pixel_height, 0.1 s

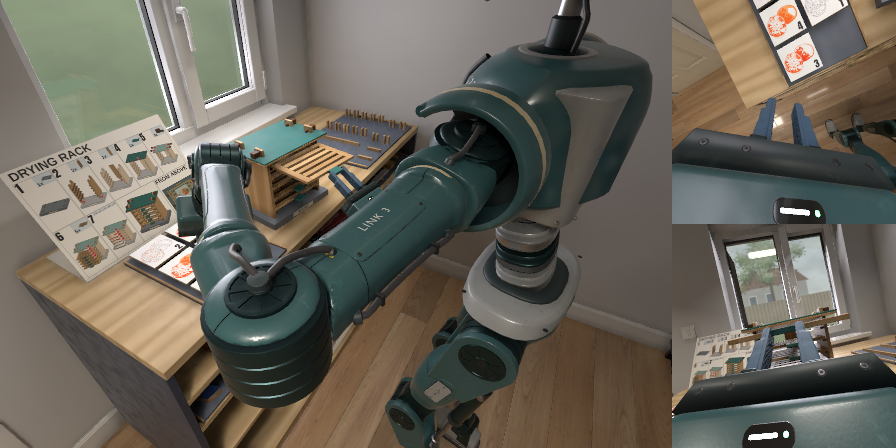R -2 470 843, -65 -49 58, 66 1 75, 31. L -230 426 508, -32 91 27, 91 21 37, 24. Base. Camera 654, -1 60 80, 100 2 0

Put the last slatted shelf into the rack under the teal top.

R335172185499501500469 L211245228 B500500500
